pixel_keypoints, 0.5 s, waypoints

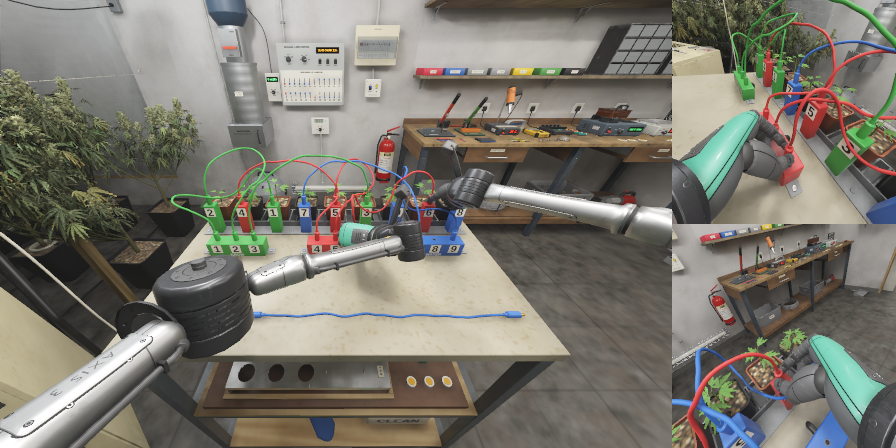R 286 -74 664, -36 20 91, 87 -29 41, 0, tips 15 37 124, 16 59 126, 6 45 62, -10 43 55, -22 42 50. L 51 33 620, 8 17 98, 98 15 -11, 0, tips 16 -37 123, 16 -59 126, 6 -46 62, -10 -43 55, -22 -42 50. Base. Head 0 28. Camera 451, 0 -81 -58

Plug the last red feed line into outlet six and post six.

R631439501591463498598460504t500498500i500503500m500500500r500499501l500500500 L517507501523517500513515502t500502500i500498500m500500500r500500501l500500500 B500500500
